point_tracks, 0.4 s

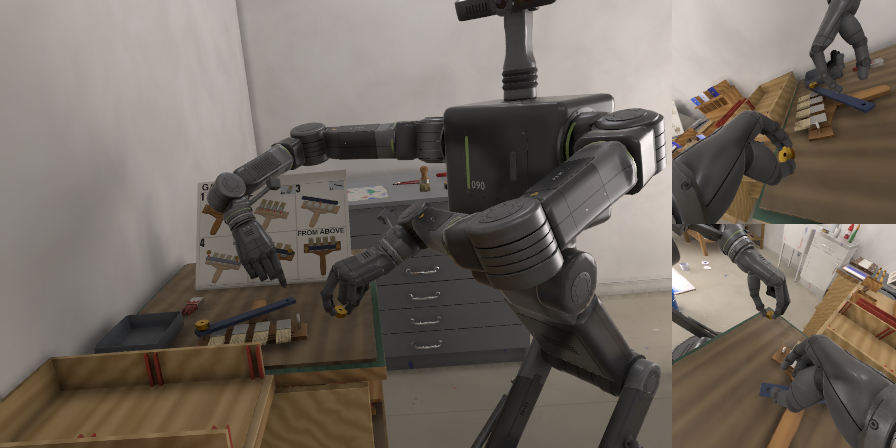R -120 116 1062, 39 83 39, 31 28 -91, 18, tips 15 24 124, 15 70 125, 7 43 74, -10 40 66, -21 39 59. L 8 161 947, -27 91 31, 89 12 43, 17, tips 15 -30 124, 23 -61 125, 7 -64 125, -10 -43 56, -22 -42 51. Base. Camera 473, -10 -96 -25
0: (254.4, 230.9, 1.015)
1: (277.7, 273.5, 1.079)
2: (281.4, 280.1, 1.045)
3: (0.015, 0.024, 0.124)
4: (0.015, 0.070, 0.125)
5: (0.007, 0.043, 0.074)
6: (-0.010, 0.040, 0.066)
7: (-0.021, 0.039, 0.059)
10: (357.3, 250.7, 0.911)
11: (347.9, 306.7, 0.955)
12: (330.8, 305.8, 0.939)
13: (0.015, -0.030, 0.124)
14: (0.023, -0.061, 0.125)
15: (0.007, -0.064, 0.125)
16: (-0.010, -0.043, 0.056)
17: (-0.022, -0.042, 0.051)
base: (0.000, 0.000, 0.000)

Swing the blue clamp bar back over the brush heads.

0: (256.4, 236.2, 1.029)
1: (279.8, 276.7, 1.096)
2: (287.3, 281.2, 1.065)
5: (0.006, 0.043, 0.073)
10: (357.3, 250.7, 0.911)
11: (344.4, 306.5, 0.952)
12: (334.4, 305.9, 0.943)
13: (0.015, -0.047, 0.119)
14: (0.022, -0.055, 0.123)
15: (0.006, -0.053, 0.121)
16: (-0.011, -0.043, 0.056)
